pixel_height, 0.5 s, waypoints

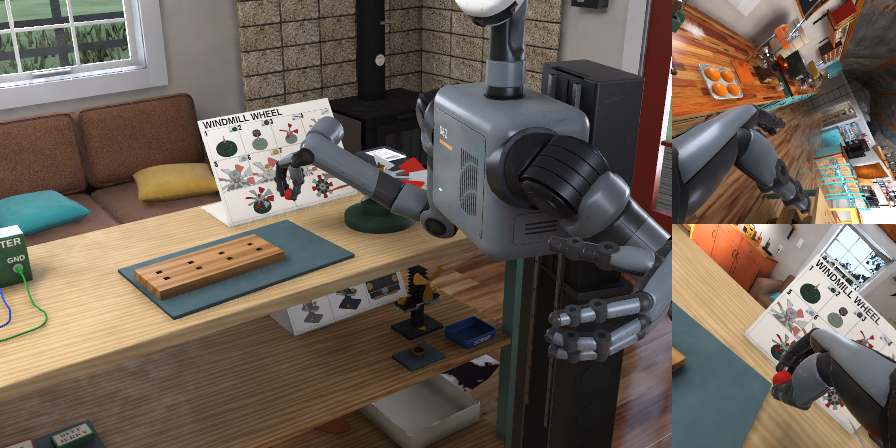R -143 668 1863, -10 99 11, -68 -15 72, 17, tips 17 30 123, 25 63 125, 6 64 124, -13 41 59. L 223 364 709, -98 1 22, 21 -34 92, 96, tips 17 13 122, 29 -106 123, 6 -107 125, -18 -107 121. Base. Camera 772, -1 38 93, 100 3 0

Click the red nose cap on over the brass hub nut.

R325166165516500506485t503522492i499488496m500491496r500501498 L561283408
